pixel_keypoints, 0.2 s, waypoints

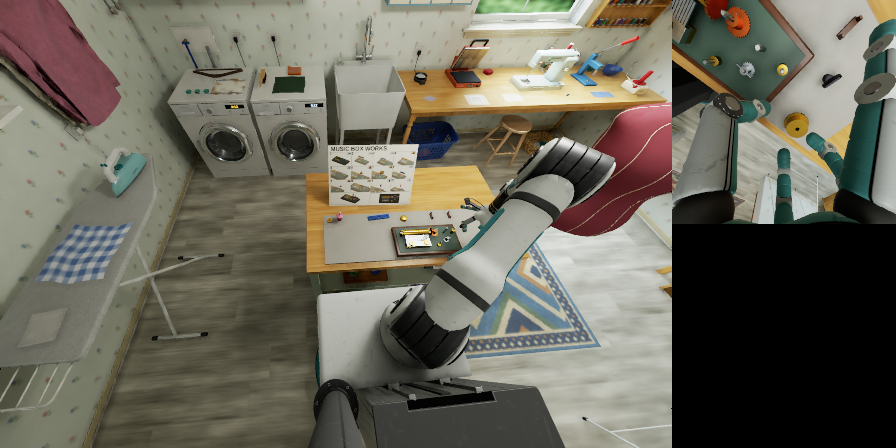R 592 28 955, -1 53 85, 99 10 -5, 61, tips 0 -38 147, 113 -36 129, 22 31 146, -23 31 146, -112 -37 129. Base. Camera 941, 1 -54 -84

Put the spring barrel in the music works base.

R664491504636508515658522493t500500500i500499500m500501500r499501500l500500500 B500500500
